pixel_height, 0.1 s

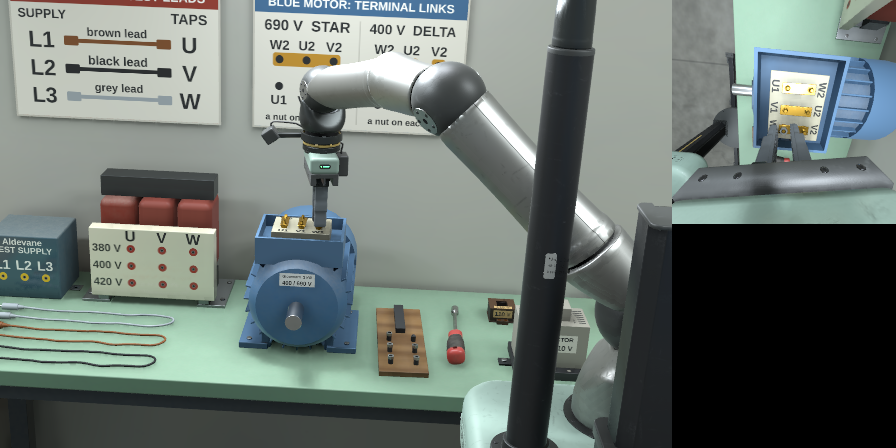R -9 557 1598, 0 100 0, -13 0 99, 17. Camera 800, 1 34 94, 100 -4 0

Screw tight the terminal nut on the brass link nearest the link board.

R318216244500442500500
